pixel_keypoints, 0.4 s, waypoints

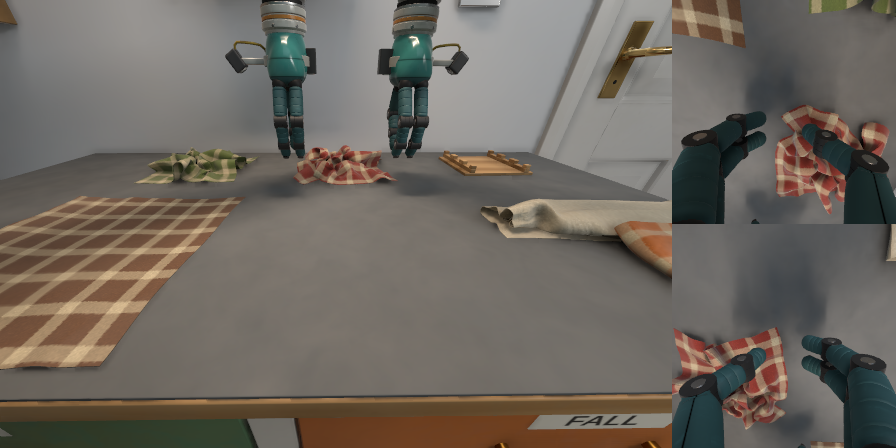R 108 -137 411, 0 87 50, 7 50 -86, 36, tips 0 -27 145, 12 26 147, -12 26 146. L -71 -135 406, 0 86 50, -8 -50 86, 36, tips 0 27 145, 12 -26 147, -12 -26 147. Base. Head 0 30. Camera 336, 0 -87 -50

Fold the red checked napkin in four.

R556314632543412610555425614t500500500i500500499m500500500 L458313625462414595464426618t500500500i500499500m500500500 B500500500
